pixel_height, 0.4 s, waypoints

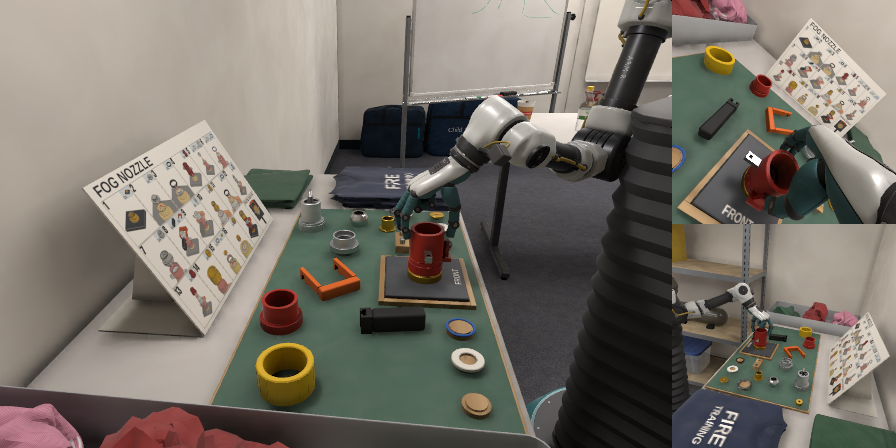R 164 366 760, 0 100 0, -100 0 6, 64, tips 14 7 124, 23 86 126, 5 85 126, -10 42 57, -22 41 52. Base. Camera 490, -1 42 91, 100 2 0

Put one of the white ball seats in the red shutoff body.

R428227130500500500510t500496500i500506500m501506500r500499506l501498504 B500500500
